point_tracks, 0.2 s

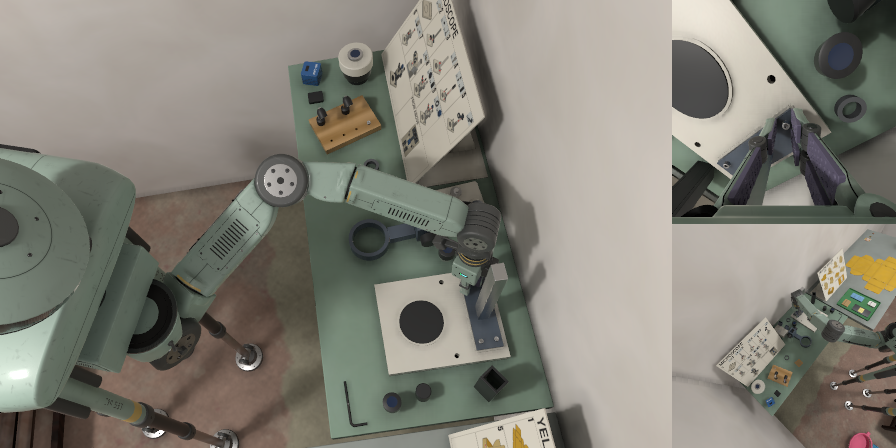R 285 127 1287, 11 49 86, 54 -76 36, 18. Base. Camera 1295, -10 -42 -90
0: (472.2, 257.5, 1.183)
1: (463.3, 289.3, 1.280)
2: (471.5, 275.3, 1.294)
base: (0.000, 0.000, 0.000)

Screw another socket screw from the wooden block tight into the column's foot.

0: (472.1, 257.2, 1.184)
1: (463.3, 289.3, 1.280)
2: (471.5, 275.2, 1.294)
